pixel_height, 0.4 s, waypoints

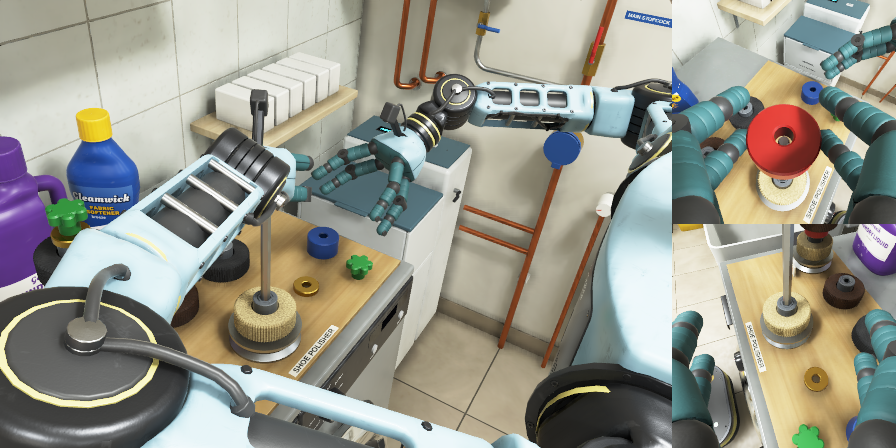R 56 468 741, -67 50 -55, -63 0 77, 112, tips 19 -65 131, 19 65 131, -19 65 131, -19 -65 131. L -61 387 656, 2 50 87, 100 0 -2, 47, tips 19 32 131, 19 -32 131, -19 -33 131, -19 33 131. Base. Camera 678, 4 57 82, 100 -7 0

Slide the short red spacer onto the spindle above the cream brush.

R351198210500500500499t500501500i500500500m500500500r500500500 L265185275500500500501t500500499i500500500m500519496r500481496 B500500500
